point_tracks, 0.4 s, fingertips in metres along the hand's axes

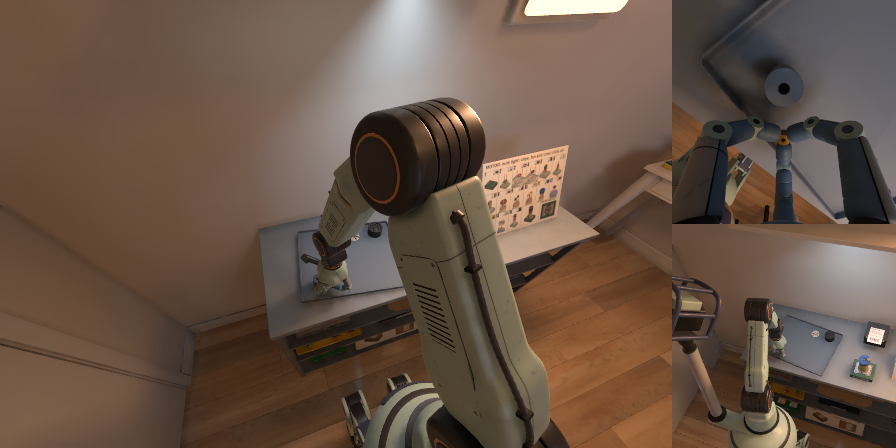R -11 205 740, 0 66 75, 79 -46 41, 9, tips 0 -13 132, 10 6 131, -12 6 131. Base. Camera 1515, 0 -67 -74
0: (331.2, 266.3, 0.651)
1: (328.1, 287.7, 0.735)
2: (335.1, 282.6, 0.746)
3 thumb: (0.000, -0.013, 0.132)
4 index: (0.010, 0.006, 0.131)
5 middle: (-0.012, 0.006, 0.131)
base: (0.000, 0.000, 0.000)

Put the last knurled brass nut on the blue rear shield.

0: (334.4, 255.7, 0.617)
1: (331.9, 278.5, 0.703)
2: (336.9, 275.0, 0.711)
3 thumb: (0.000, -0.007, 0.128)
4 index: (0.003, 0.001, 0.126)
5 middle: (-0.002, 0.001, 0.125)
